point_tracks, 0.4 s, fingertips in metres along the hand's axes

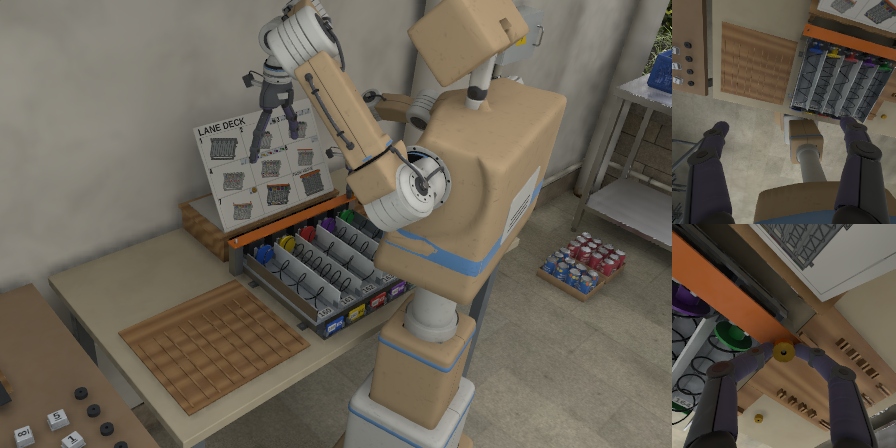R 44 -102 1961, -9 83 55, 13 -54 83, 21, tips 0 -19 146, 0 18 146. L -131 -170 1345, -9 83 55, 52 -43 74, 126, tips 0 75 146, 0 -74 147. Base. Camera 1105, 9 -83 -55
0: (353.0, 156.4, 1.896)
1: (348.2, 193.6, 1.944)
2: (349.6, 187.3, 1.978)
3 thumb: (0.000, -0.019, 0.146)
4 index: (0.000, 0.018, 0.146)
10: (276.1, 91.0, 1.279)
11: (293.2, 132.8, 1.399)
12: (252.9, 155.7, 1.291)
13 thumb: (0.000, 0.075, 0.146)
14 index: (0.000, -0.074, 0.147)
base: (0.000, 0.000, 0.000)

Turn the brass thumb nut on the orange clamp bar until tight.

0: (353.5, 156.1, 1.896)
1: (352.2, 194.1, 1.943)
2: (346.6, 186.1, 1.981)
3 thumb: (0.000, -0.024, 0.146)
4 index: (0.000, 0.024, 0.147)
10: (276.4, 90.9, 1.279)
11: (293.5, 132.8, 1.399)
12: (253.2, 155.7, 1.291)
